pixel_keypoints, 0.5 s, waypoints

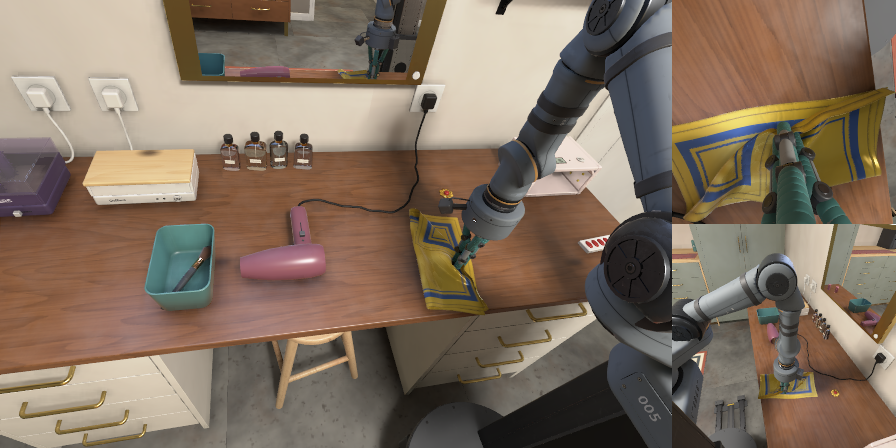R 286 86 811, -11 65 75, 52 68 -52, 4. Base. Camera 645, 11 -66 -74

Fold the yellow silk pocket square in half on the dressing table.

R637508496621550501627558505 B500500500
